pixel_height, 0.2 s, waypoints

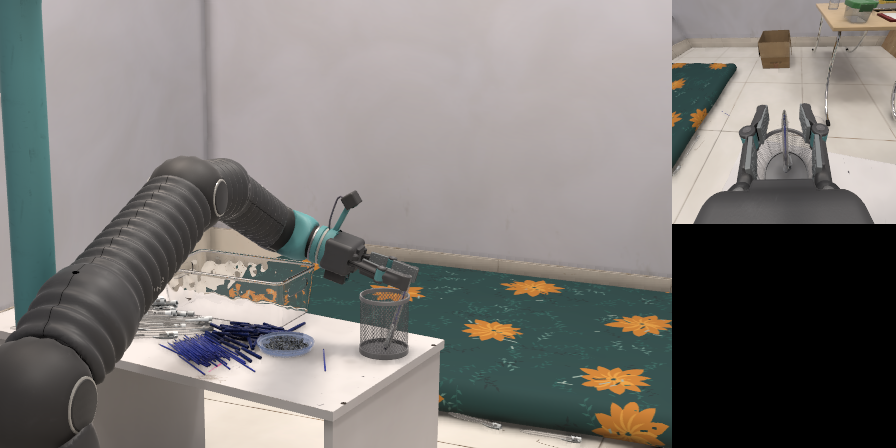R 113 472 1666, 91 27 -30, -32 0 -95, 40. Camera 604, 0 23 97, 100 -1 0

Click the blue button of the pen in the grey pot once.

R403262155500500501500
